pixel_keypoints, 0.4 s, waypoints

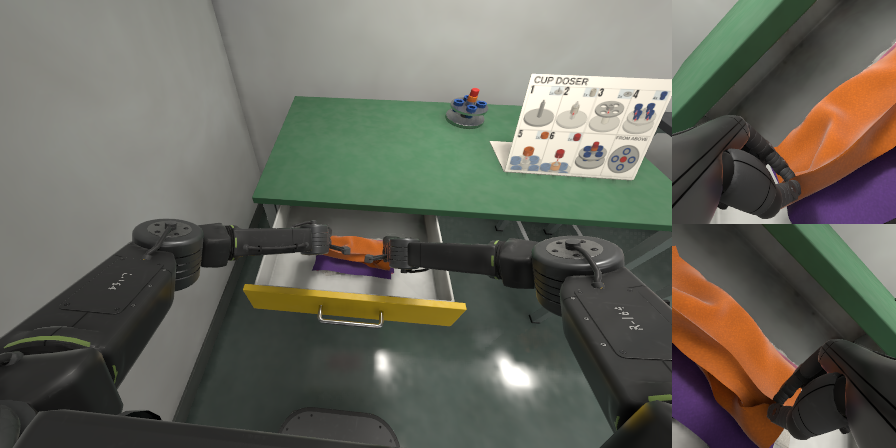R 151 104 795, 0 64 77, 8 -77 64, 0, tips 13 35 103, 13 48 105, 6 38 53, -8 36 47, -18 35 43. L -30 78 810, 0 65 76, -9 76 -64, 0, tips 13 -34 103, 14 -46 104, 6 -38 52, -8 -36 47, -18 -35 43. Base. Head 5 50. Camera 1439, 0 -64 -77

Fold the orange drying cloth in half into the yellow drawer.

R555525497548564497548555497t501511495i502488496m500500500r500499501l500499500 L488509501489549500490541500t500491496i502509497m500500500r500500500l500500500 B500500500
